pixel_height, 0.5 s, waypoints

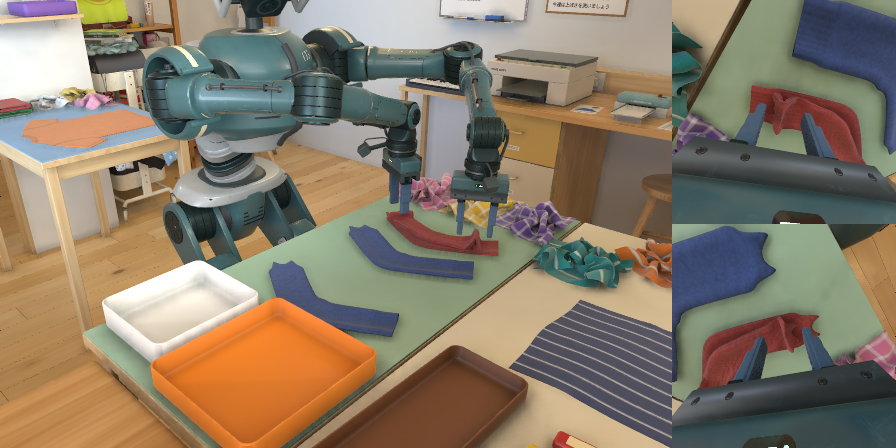R 142 516 1212, 0 100 1, -30 -1 96, 50. L 286 517 1070, -1 100 0, -97 -1 26, 50. Base. Camera 565, 0 42 91, 100 1 0

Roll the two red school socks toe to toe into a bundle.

R394184084500500500500 L490214084500500500500 B500500500
